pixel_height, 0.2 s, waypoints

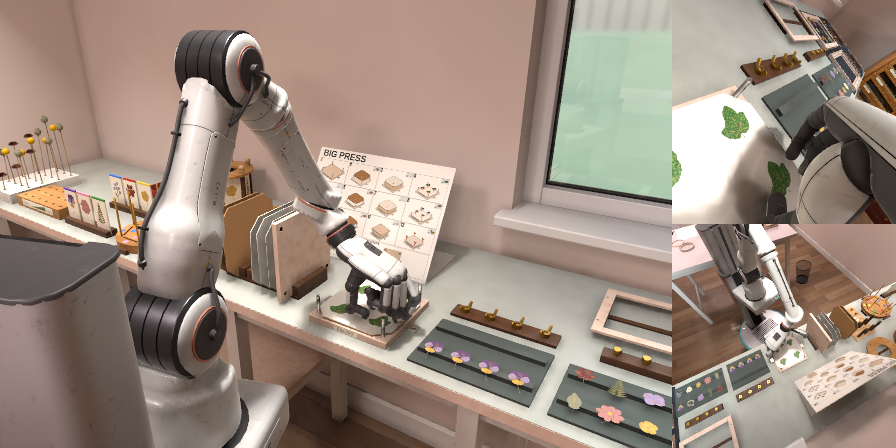R 81 636 959, -2 99 -16, 95 -2 -31, 30, tips 23 31 158, 23 103 159, 9 62 106, -14 57 93, -31 55 85. Base. Camera 664, -1 39 92, 100 2 0

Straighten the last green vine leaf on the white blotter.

R379315038502494499495t500505498i501494499m500500497r500501498l501501498
